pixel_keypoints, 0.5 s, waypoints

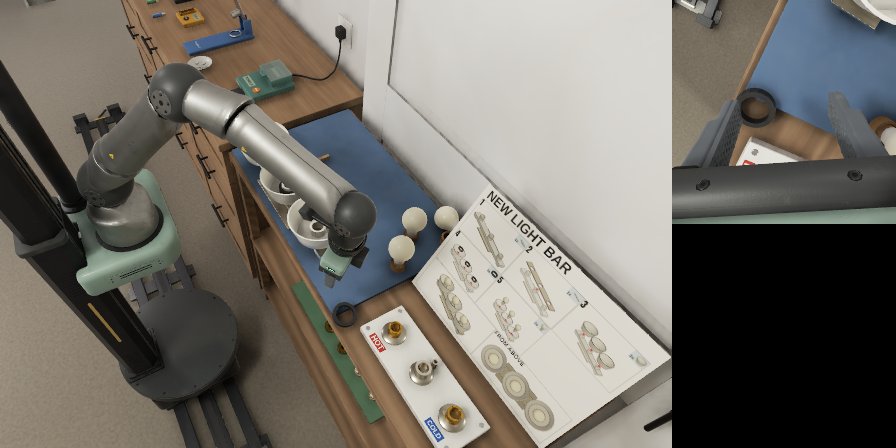R 5 90 966, -11 47 88, 47 -75 46, 66. Base. Camera 953, 1 -62 -78

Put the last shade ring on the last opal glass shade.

R522581494508640497515580497
